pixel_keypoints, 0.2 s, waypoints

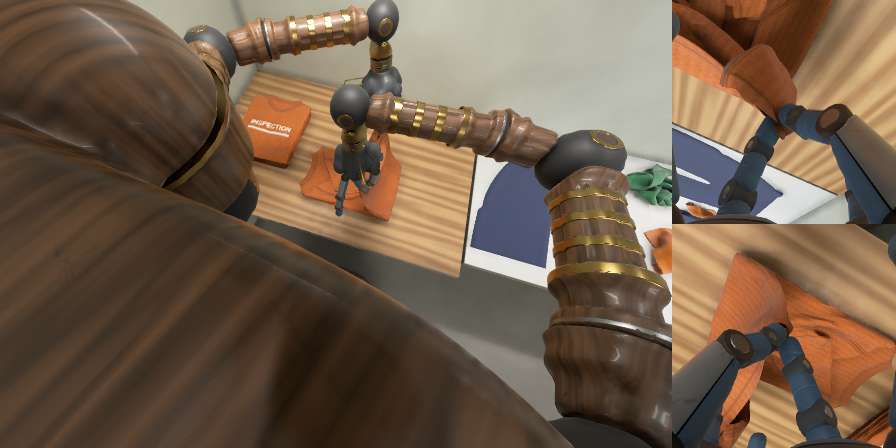R 77 -127 706, 17 38 91, -80 -49 35, 0, tips 0 -11 182, 116 0 177, 0 6 182, -115 0 177. L 156 -354 785, 16 49 86, -78 -47 41, 0, tips 0 7 179, 116 0 177, 2 -12 180, -116 0 177. Base. Head 38 70. Camera 1657, 0 -33 -94

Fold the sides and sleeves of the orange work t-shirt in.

R514403521522442516517438516t500531479i500500500m500458470r500500500 L538300518536349515541352515t500476483i500500500m498538471r499500499 B500500500
